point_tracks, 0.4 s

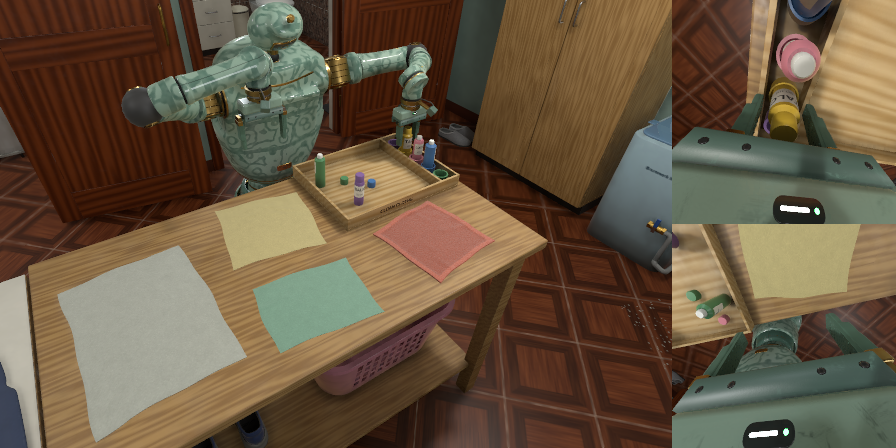R -203 -240 1195, -1 77 64, -85 34 -41, 110. L 244 -292 1467, 0 77 64, -84 34 -41, 56. Base. Camera 795, 0 -77 -64
0: (258.3, 97.1, 1.118)
1: (283.7, 132.0, 1.222)
2: (241.5, 143.9, 1.168)
10: (409.3, 105.7, 1.390)
11: (396.9, 141.5, 1.451)
12: (413.9, 135.7, 1.482)
base: (0.000, 0.000, 0.000)

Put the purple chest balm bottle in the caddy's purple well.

10: (410.5, 92.5, 1.361)
11: (397.8, 129.6, 1.422)
12: (415.1, 124.0, 1.453)
